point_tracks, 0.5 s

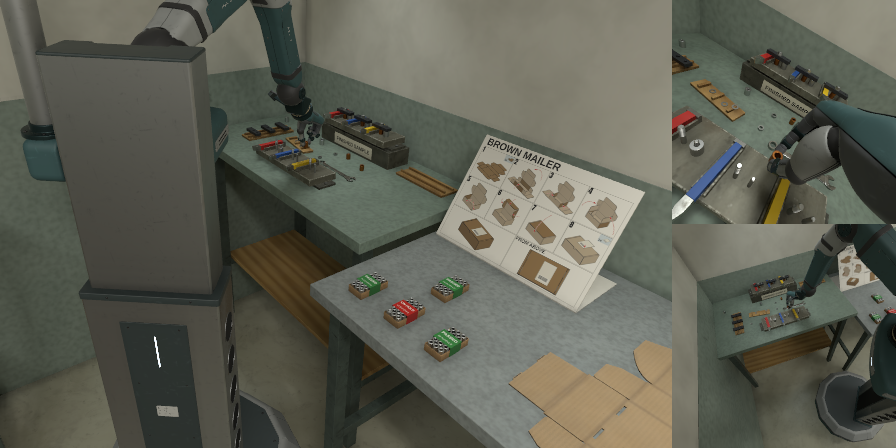R -92 -257 1625, -22 71 66, 75 -31 58, 2, tips 15 34 124, 16 58 125, 7 44 63. Base. Camera 1536, 4 -87 -50
0: (313.0, 107.5, 1.545)
1: (302.8, 141.4, 1.619)
2: (308.2, 139.9, 1.631)
3: (0.015, 0.034, 0.124)
4: (0.016, 0.058, 0.125)
5: (0.007, 0.044, 0.063)
base: (0.000, 0.000, 0.000)

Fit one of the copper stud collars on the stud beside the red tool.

0: (289.3, 99.1, 1.607)
1: (279.8, 132.4, 1.677)
2: (284.1, 130.8, 1.691)
3: (0.016, 0.046, 0.121)
4: (0.018, 0.048, 0.122)
